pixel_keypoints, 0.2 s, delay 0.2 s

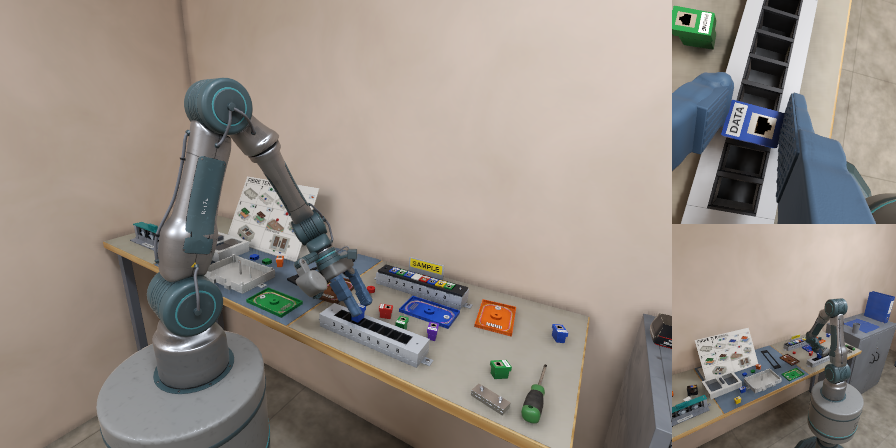R 53 222 948, 50 86 -10, -61 26 -75, 36. Base. Camera 597, 0 -95 -32

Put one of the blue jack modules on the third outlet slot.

R496573505522631491517636519
